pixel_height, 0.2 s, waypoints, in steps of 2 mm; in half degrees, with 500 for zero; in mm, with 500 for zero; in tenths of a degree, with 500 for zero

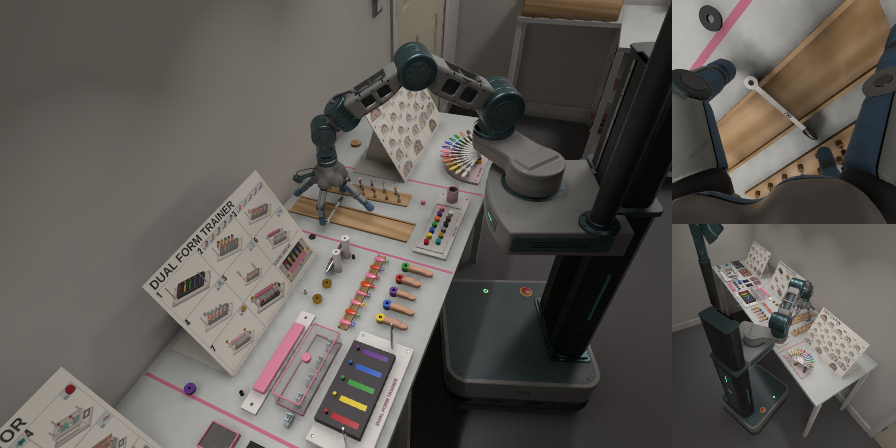R -99 904 1067, 0 100 0, 39 0 92, 141, tips 0 -80 157, 124 0 138, 0 80 157, -124 0 139. Base. Camera 1721, -7 68 73, 99 10 0

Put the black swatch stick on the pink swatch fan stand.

R333206403500500500501t500500500i500500500m500500500r500500500 B500500500
